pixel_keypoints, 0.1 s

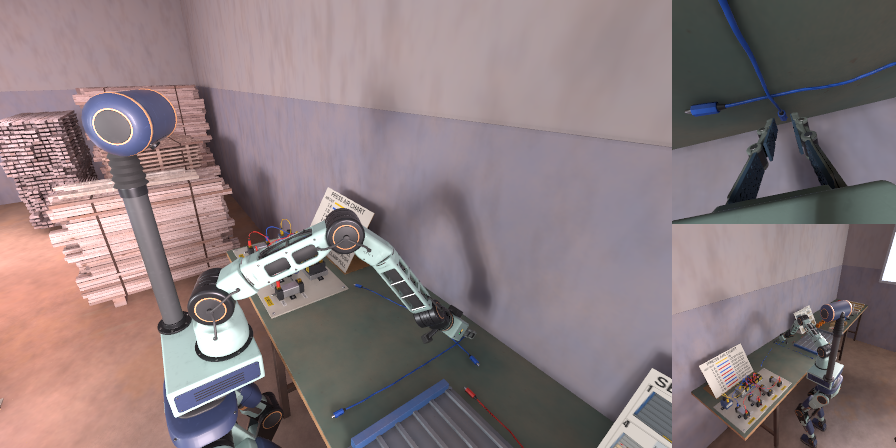R 438 358 1048, 65 39 66, -55 -36 75, 27. Base. Camera 818, -2 -90 -43

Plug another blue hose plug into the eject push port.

R615649508635665507623653507 B500500500
